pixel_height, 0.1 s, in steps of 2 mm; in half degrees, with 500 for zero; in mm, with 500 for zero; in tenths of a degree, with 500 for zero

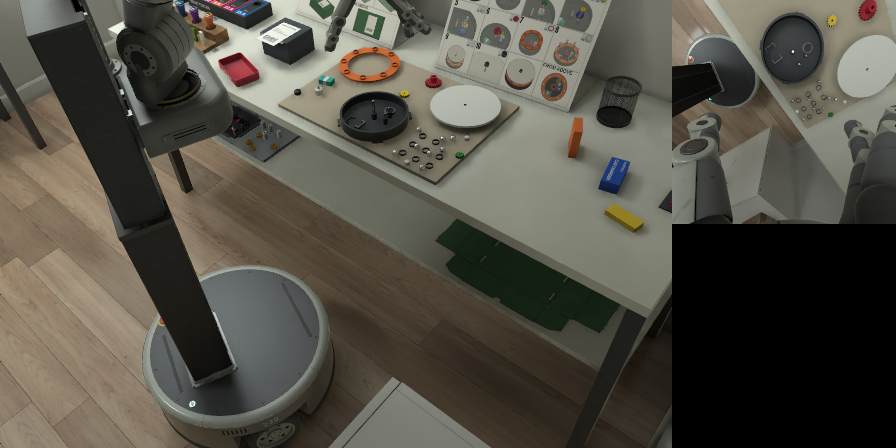R 15 692 1241, -1 100 -1, 98 1 19, 152, tips 0 -93 176, 30 121 160, 0 90 178, -30 121 160. Base. Camera 1847, -7 72 69, 100 9 0

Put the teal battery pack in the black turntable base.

R368030571501529499500t500500500i500504496r500504496
